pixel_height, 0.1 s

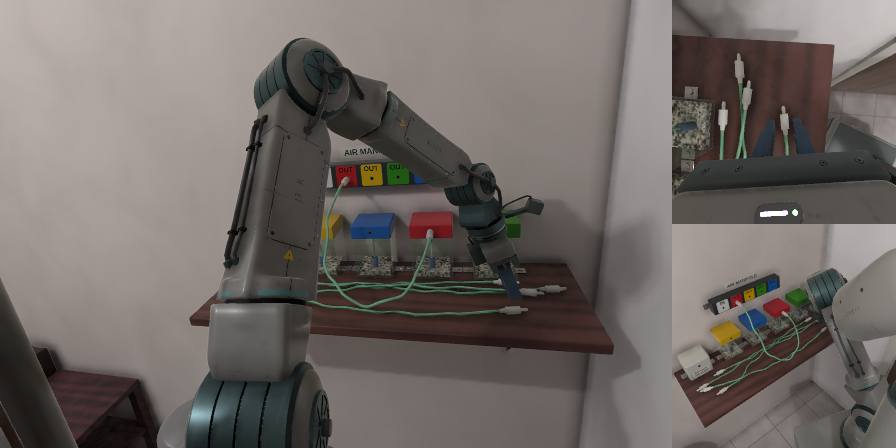R 288 402 661, 34 94 -3, -11 0 -99, 25. Camera 459, -4 33 94, 99 12 0

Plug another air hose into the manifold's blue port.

R509296038499500499500
